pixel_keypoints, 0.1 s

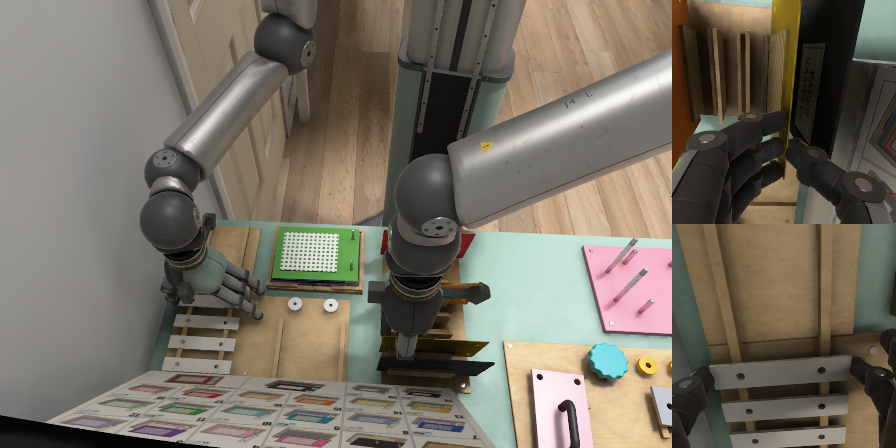R -214 130 847, 3 58 82, 100 4 -6, 105, tips 0 -65 145, 23 80 144, 0 58 147, -23 83 143. L 94 158 701, 1 62 79, -7 79 -61, 0, tips 0 9 145, 23 -7 146, 0 -7 147, -23 -6 146. Base. Camera 783, -2 -58 -82

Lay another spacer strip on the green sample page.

R356550484343602486406608485t500511502i500498501m500484501r500499500 L575597475566672480566652480t500484492i500508497m500508496r500507497 B500500500
